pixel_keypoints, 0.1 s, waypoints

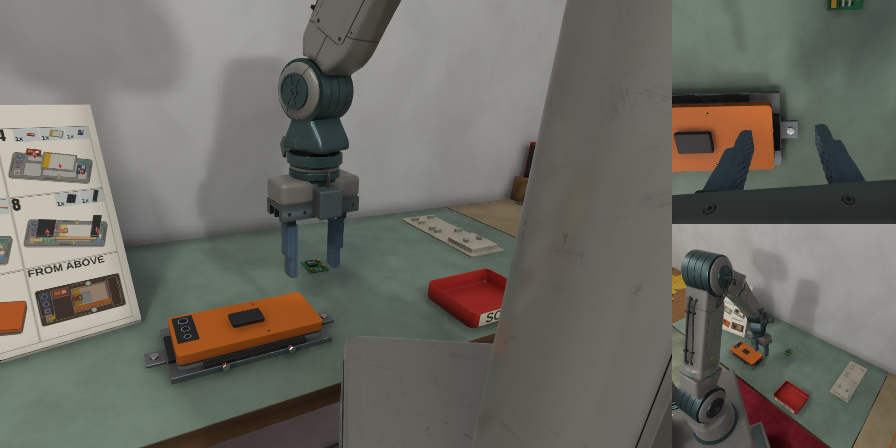R -32 52 572, -4 94 35, 85 -15 50, 54. Base. Camera 325, 5 -94 -34

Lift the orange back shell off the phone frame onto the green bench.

R436447430409591433463573437 B500500500
